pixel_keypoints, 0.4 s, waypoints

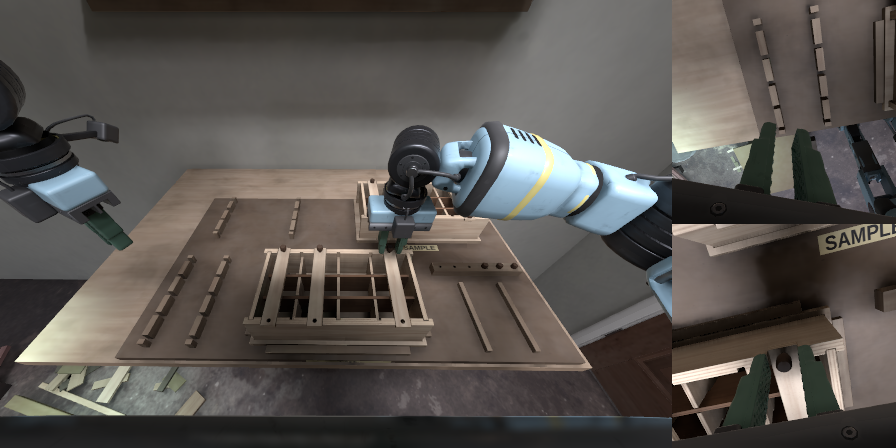R 115 48 475, 0 70 71, 100 1 -1, 25. L -343 22 349, 0 71 70, 91 30 -30, 16. Base. Head 0 45. Camera 1370, 0 -71 -71

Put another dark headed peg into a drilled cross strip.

R569454465546523470567524470 L210419497287525498272514498 B500500500 E501500
